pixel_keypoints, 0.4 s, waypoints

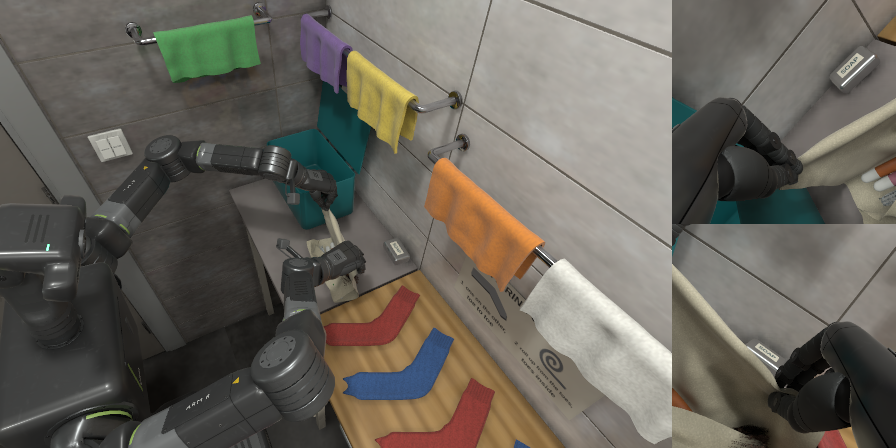R 37 101 1023, 27 33 90, 74 -67 2, 0, tips 16 42 124, 20 55 125, 4 51 124, -13 48 122, -28 50 110. L -31 -52 1094, 7 57 82, -96 27 -11, 0, tips 14 -44 125, 23 -48 125, 5 -52 128, -13 -47 122, -27 -49 109. Base. Camera 1755, 0 -69 -73

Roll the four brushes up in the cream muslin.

R495532492505555493510547493t501518493i499489496m500497498r500501500l500501500 L479421490480467490487464490t504477491i497511495m500511495r500500500l500499500 B500500500
